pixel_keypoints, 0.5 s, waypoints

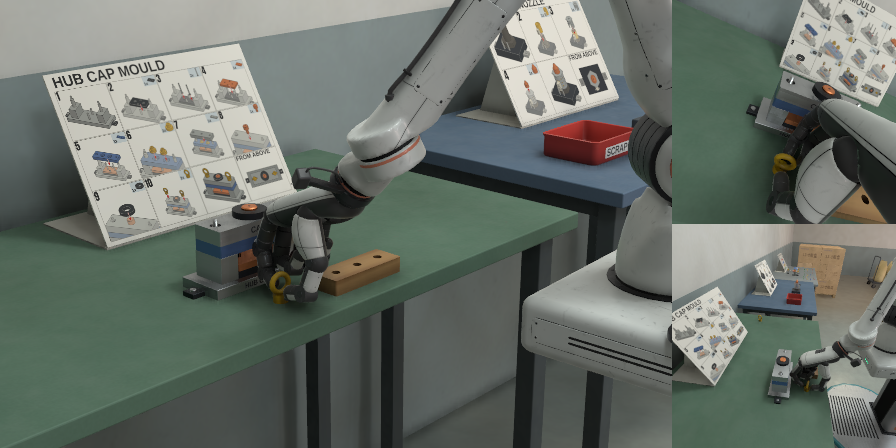R -77 103 1594, -19 95 23, -57 -30 77, 11, tips 24 43 154, 25 90 156, 9 62 106, -14 57 94, -31 55 85. Base. Camera 608, -1 -95 -32

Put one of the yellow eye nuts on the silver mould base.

R460486500450611501441602499t500501500i500492500m501500500r500501500l500500500 B500500500
